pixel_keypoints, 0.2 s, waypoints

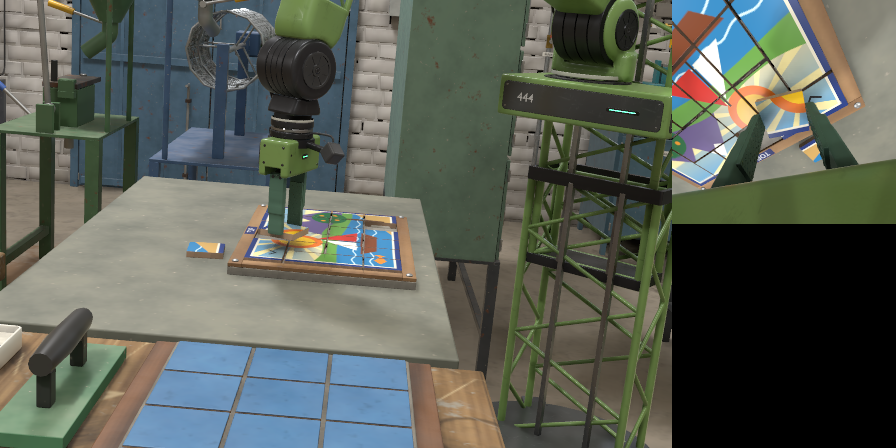R -77 6 1444, -8 97 23, -39 18 -90, 54. Base. Camera 391, 8 -97 -24

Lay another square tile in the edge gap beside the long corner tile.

R447385531446491528437504533 B500500500
